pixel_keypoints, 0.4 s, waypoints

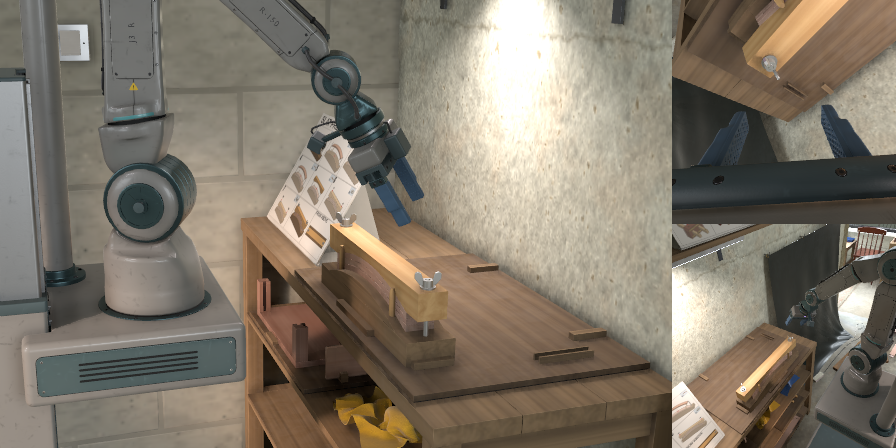R 110 -30 1381, 50 82 30, 32 -49 81, 70. Base. Camera 596, 1 -97 -26

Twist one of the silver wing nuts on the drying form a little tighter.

R526366497561484498575440498 B500500500
